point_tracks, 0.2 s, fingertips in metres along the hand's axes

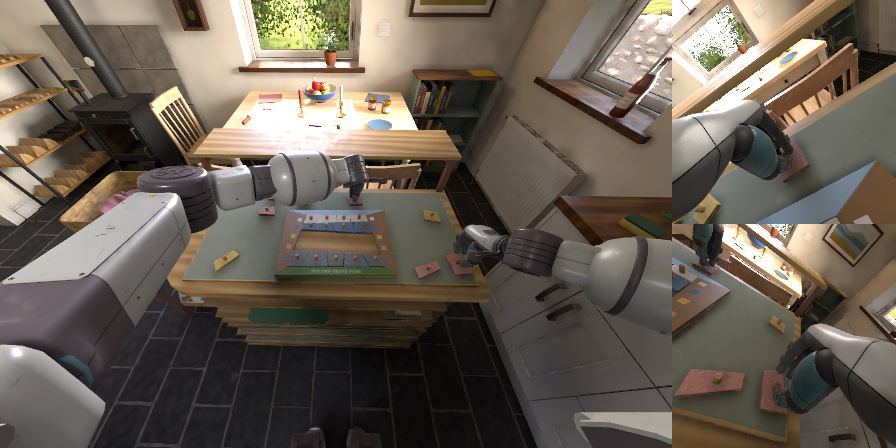R 401 101 705, 2 62 79, 16 -78 61, 26, tips 22 35 153, 34 81 155, 9 82 154. L 78 -116 927, 1 61 79, -1 79 -61, 1, tips 22 -49 153, 33 -71 155, 9 -69 154. Base. Head 0 49. Camera 663, 0 -66 -75
0: (481.2, 233.1, 0.610)
1: (463.8, 261.8, 0.690)
2: (461.0, 249.0, 0.719)
3 thumb: (0.022, 0.035, 0.153)
4 index: (0.034, 0.081, 0.155)
5 middle: (0.009, 0.082, 0.154)
10: (355.6, 172.2, 0.832)
11: (353.9, 196.9, 0.921)
12: (353.7, 193.3, 0.933)
13 thumb: (0.022, -0.049, 0.153)
14 index: (0.033, -0.071, 0.155)
15 middle: (0.009, -0.069, 0.154)
base: (0.000, 0.000, 0.000)
head: (0.002, 0.850)

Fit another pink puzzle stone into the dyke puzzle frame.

0: (481.3, 233.0, 0.610)
1: (463.8, 261.7, 0.690)
2: (461.1, 248.9, 0.719)
3 thumb: (0.021, 0.034, 0.153)
4 index: (0.033, 0.082, 0.154)
10: (355.7, 170.8, 0.827)
11: (354.0, 195.7, 0.917)
12: (353.8, 192.2, 0.929)
13 thumb: (0.022, -0.054, 0.152)
14 index: (0.033, -0.068, 0.154)
15 middle: (0.009, -0.066, 0.154)
head: (0.001, 0.848)
